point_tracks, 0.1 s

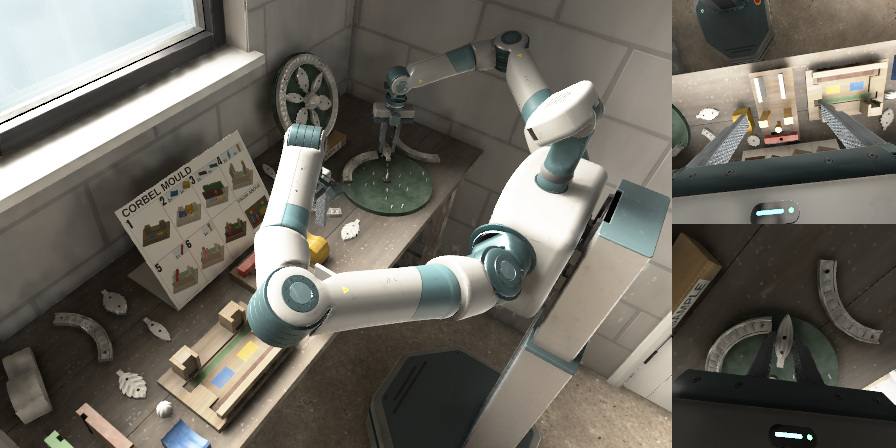R 175 -262 1759, -8 70 71, 99 0 10, 29. L -74 31 1148, -7 70 71, -56 56 -61, 128. Base. Camera 1116, 7 -70 -71
0: (391.3, 117.4, 1.673)
1: (378.8, 146.7, 1.756)
2: (392.9, 147.0, 1.761)
10: (303.0, 197.5, 1.063)
11: (281.2, 256.7, 1.103)
12: (321.0, 218.6, 1.193)
base: (0.000, 0.000, 0.000)

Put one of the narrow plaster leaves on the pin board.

0: (392.9, 127.8, 1.650)
1: (381.7, 156.6, 1.735)
2: (393.1, 157.8, 1.735)
10: (302.8, 197.7, 1.063)
11: (281.1, 256.9, 1.103)
12: (320.9, 218.7, 1.193)
